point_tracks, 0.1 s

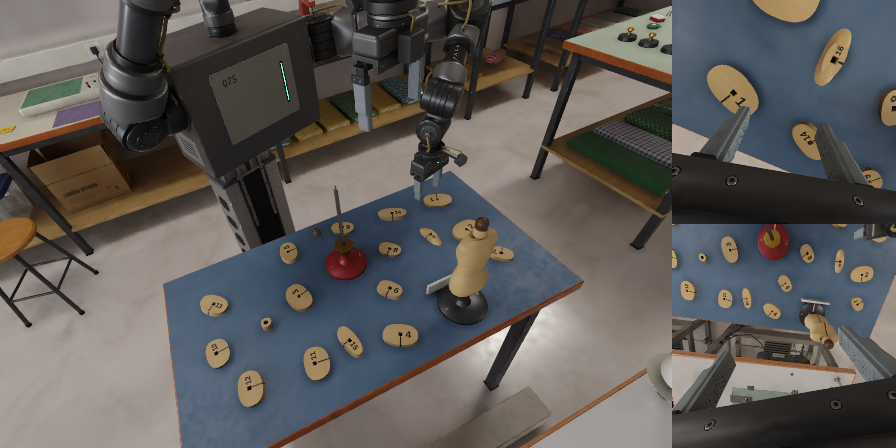R 87 -186 560, 11 70 71, 71 -55 44, 110. L 270 -103 1050, 11 70 71, -75 52 -40, 70. Base. Camera 809, -11 -70 -71
0: (390.1, 20.9, 0.475)
1: (362.5, 122.6, 0.532)
2: (415.3, 88.7, 0.589)
10: (429.7, 154.1, 0.965)
11: (416.4, 195.6, 1.032)
12: (436.2, 180.9, 1.068)
base: (0.000, 0.000, 0.000)

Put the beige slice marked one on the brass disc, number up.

0: (390.7, 21.6, 0.475)
1: (363.0, 123.3, 0.531)
2: (415.8, 89.4, 0.589)
10: (434.3, 151.3, 0.989)
11: (425.9, 193.8, 1.048)
12: (436.0, 176.1, 1.100)
